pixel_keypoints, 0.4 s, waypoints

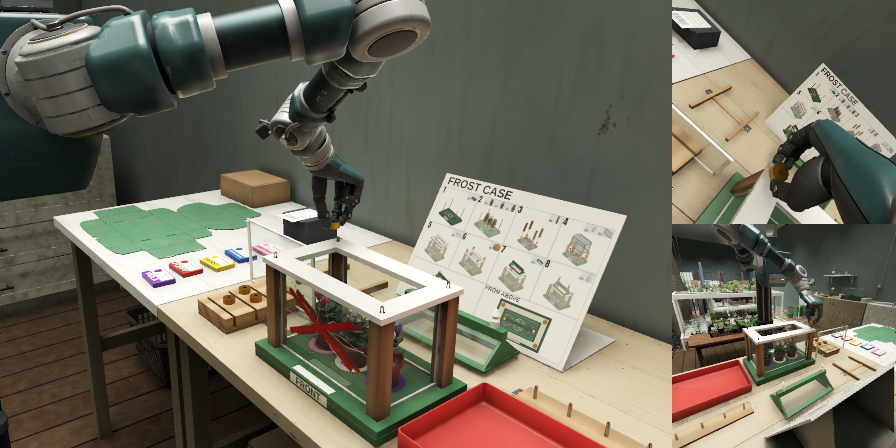R -6 -9 1103, 0 95 31, 66 -23 71, 17, tips 14 30 124, 24 61 125, 6 62 125, -10 43 56, -22 42 51. Base. Camera 565, 1 -95 -30

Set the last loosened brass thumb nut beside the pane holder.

R443390515439485522450482507t502516495i498491497m500492497r500500500l501499500 B500500500
